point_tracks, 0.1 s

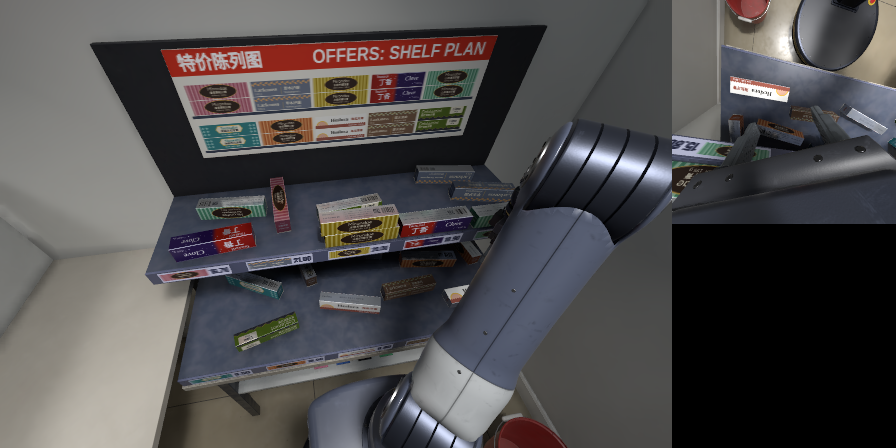R 407 73 704, -5 71 70, -77 42 -49, 76. Base. Head -10 46. Camera 840, 0 -70 -72
0: (517.1, 217.7, 0.620)
1: (501.7, 243.0, 0.727)
2: (483.5, 260.5, 0.681)
base: (0.000, 0.000, 0.000)
head: (-0.171, 0.799)

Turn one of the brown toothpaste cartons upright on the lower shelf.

0: (513.6, 231.8, 0.642)
1: (495.0, 260.0, 0.743)
2: (471.4, 266.8, 0.700)
